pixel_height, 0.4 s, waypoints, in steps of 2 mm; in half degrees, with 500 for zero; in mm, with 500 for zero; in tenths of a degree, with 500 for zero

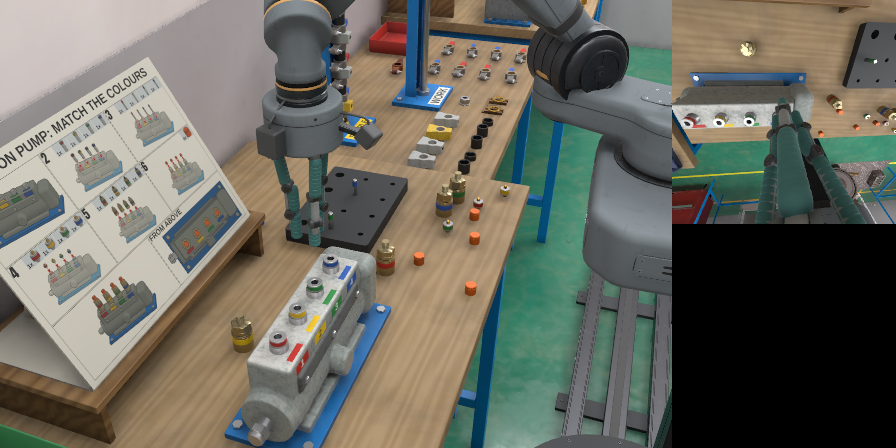R -54 571 839, 0 100 0, -37 0 93, 22. Base. Camera 1512, -2 56 83, 100 3 0

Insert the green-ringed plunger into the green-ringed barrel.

R321200450500500500500 B500500500
